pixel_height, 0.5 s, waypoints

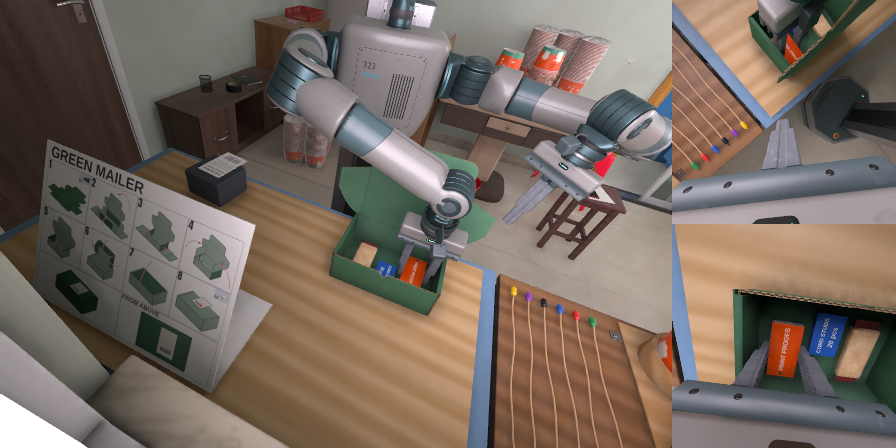R 258 559 471, 4 99 11, -92 0 40, 49. L 453 411 530, -24 97 3, -56 -17 81, 0. Base. Camera 585, 8 67 74, 99 -13 0

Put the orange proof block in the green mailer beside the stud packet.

R412272025500498500507 L513216186496515514540 B500501500
